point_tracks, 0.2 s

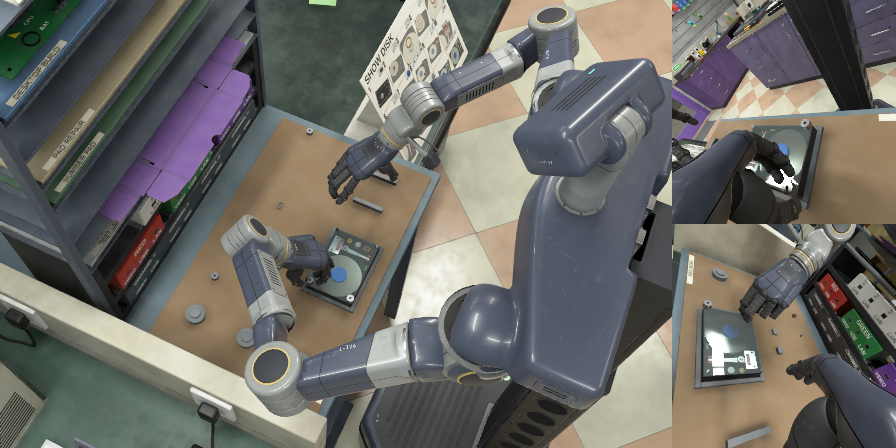R 63 -75 1613, -3 48 87, -91 35 -22, 96, tips 15 -18 120, 21 111 122, 4 112 122, -12 113 119, -28 108 99. L -55 113 1567, -3 49 87, -96 24 -17, 23, tips 16 -28 124, 24 -65 125, 6 -66 125, -10 -41 61, -21 -39 56. Base. Camera 2359, 3 -48 -88
0: (368.5, 155.0, 1.508)
1: (389.4, 177.7, 1.626)
2: (339.7, 196.7, 1.600)
3: (0.015, -0.018, 0.120)
4: (0.021, 0.111, 0.122)
5: (0.004, 0.112, 0.122)
6: (-0.012, 0.113, 0.119)
7: (-0.028, 0.108, 0.099)
10: (307.9, 251.6, 1.462)
11: (297.9, 281.2, 1.563)
12: (318.2, 275.8, 1.570)
13: (0.016, -0.028, 0.124)
14: (0.024, -0.065, 0.125)
15: (0.006, -0.066, 0.125)
16: (-0.010, -0.041, 0.061)
17: (-0.021, -0.039, 0.056)
base: (0.000, 0.000, 0.000)

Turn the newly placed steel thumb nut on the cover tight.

0: (368.5, 155.0, 1.508)
1: (389.5, 177.6, 1.626)
2: (339.8, 196.6, 1.600)
4: (0.021, 0.114, 0.120)
7: (-0.029, 0.110, 0.098)
10: (308.2, 251.6, 1.463)
11: (300.3, 284.8, 1.560)
12: (315.9, 272.2, 1.575)
15: (0.006, -0.065, 0.125)
16: (-0.010, -0.041, 0.063)
17: (-0.021, -0.039, 0.059)
